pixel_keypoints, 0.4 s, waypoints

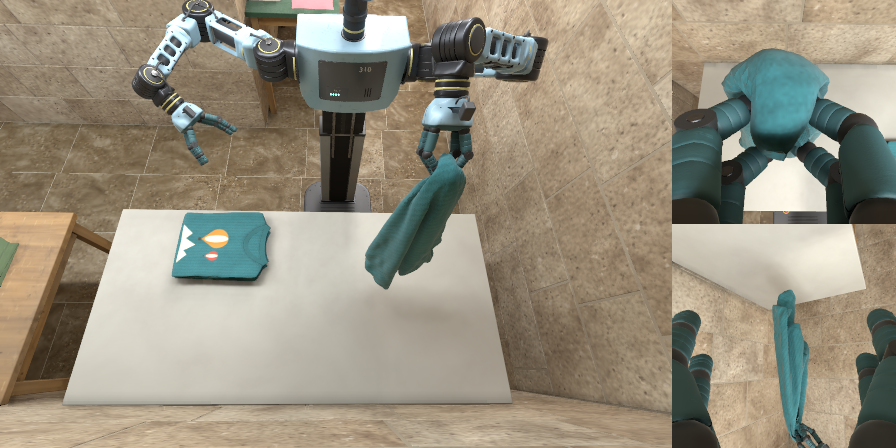R -354 -236 918, 62 62 48, 50 -79 37, 112, tips 19 -66 131, 19 66 131, -19 66 131, -19 -66 131. L 204 -103 606, -2 93 36, -100 -1 -3, 1, tips 18 5 131, 19 -12 131, -19 -2 131, -19 6 131. Base. Camera 1226, 3 -40 -91

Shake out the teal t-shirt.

R346334499366405499394359499 L613326499600423499607423499t500462466i500551445m500547441r500452442
